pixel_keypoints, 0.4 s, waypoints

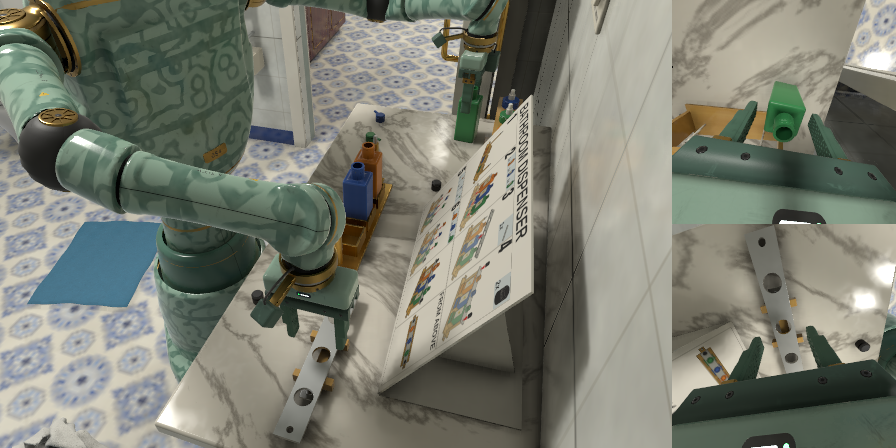R -27 151 679, 4 75 66, -94 -18 27, 60. L 305 -283 1112, 4 74 67, 43 -62 66, 72. Base. Camera 638, -4 -75 -66

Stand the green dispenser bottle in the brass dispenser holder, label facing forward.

R473572500 L639243506637306505627333506 B500500500
